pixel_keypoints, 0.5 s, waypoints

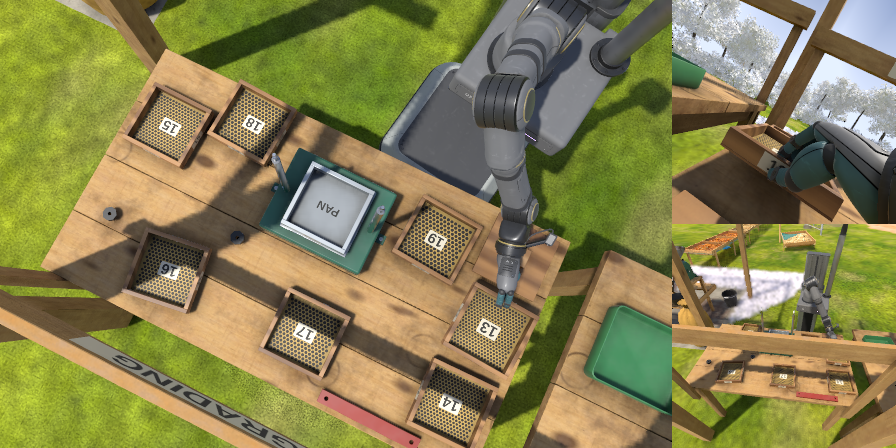R 383 171 1199, 13 67 73, -40 71 -58, 6, tips 14 30 105, 17 51 106, 3 48 106. Base. Camera 1276, 1 -15 -99

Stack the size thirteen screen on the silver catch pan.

R695545382687601384685612385t499515495i500488496m500494497 B500500500
